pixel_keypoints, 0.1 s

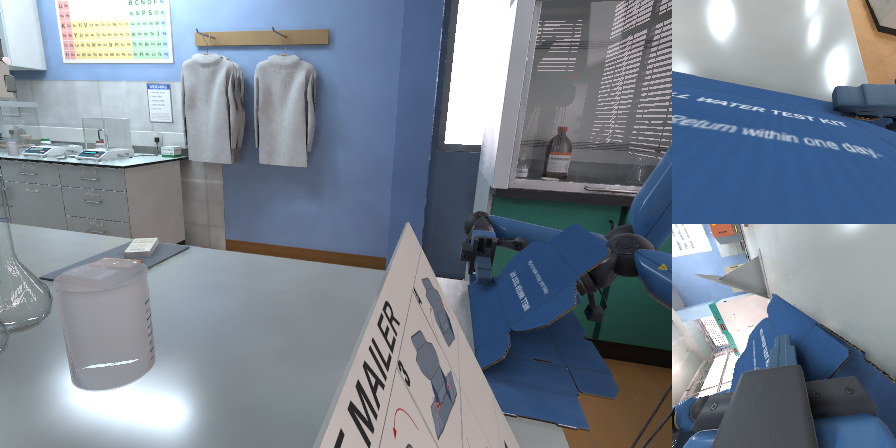R 311 114 825, -26 48 -84, 3 87 49, 0. L 326 162 758, -80 48 35, 26 -25 93, 84. Base. Camera 1167, 3 -96 -26

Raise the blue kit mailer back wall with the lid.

R639531500643570498641584502 L726593503662618502670655503 B500500500
